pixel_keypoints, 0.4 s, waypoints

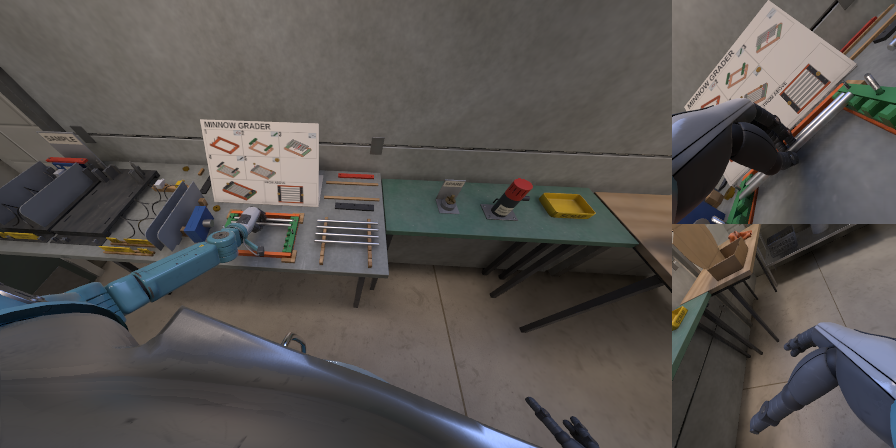R 437 382 448, 6 -39 92, 86 49 15, 96, tips 15 -12 123, 21 106 124, 4 106 125. L -270 -2 804, 1 20 98, -10 97 -20, 6, tips 15 -37 124, 24 -58 125, 6 -58 125. Base. Head 18 52. Camera 1510, 0 -61 -79

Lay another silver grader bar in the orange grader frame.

R782891500 L412488506425502507425497504t501486495i499506498m500507497 B500500500 E499500
